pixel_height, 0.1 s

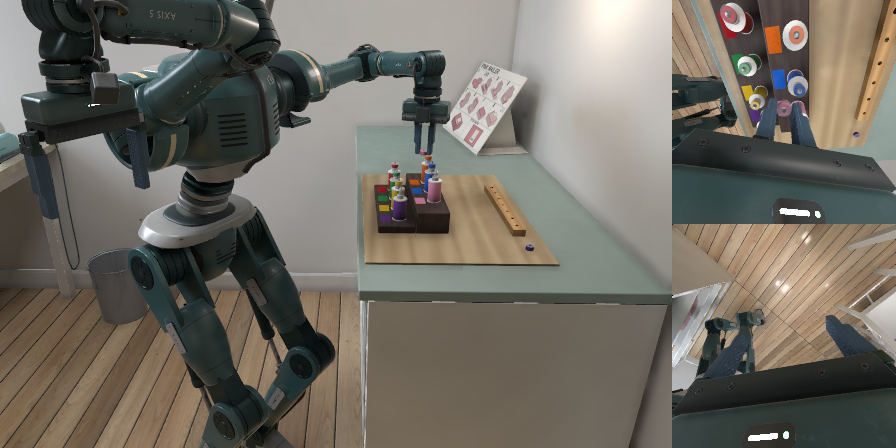R -284 229 621, 0 100 0, -59 0 -81, 110. L 220 390 1359, 0 100 0, 93 0 -37, 20. Base. Camera 568, 0 40 92, 100 0 0

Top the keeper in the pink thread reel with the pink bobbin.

R097191338 L431154175500500499494 B500500500
